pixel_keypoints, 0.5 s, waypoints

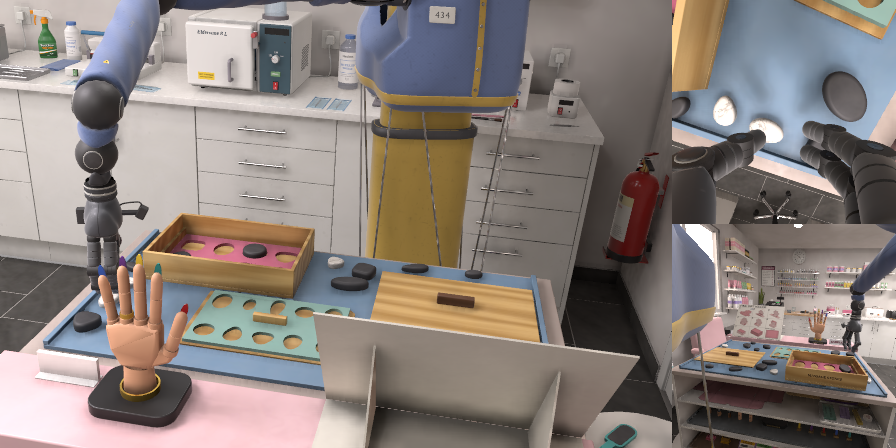R -460 107 1399, -4 91 42, 13 42 -90, 40, tips 0 -32 176, 15 31 178, -15 30 178. Base. Camera 1629, 5 -91 -42

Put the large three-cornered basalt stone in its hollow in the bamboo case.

R237536456254606460233631455t500500500i500500500m500500500 B500500500
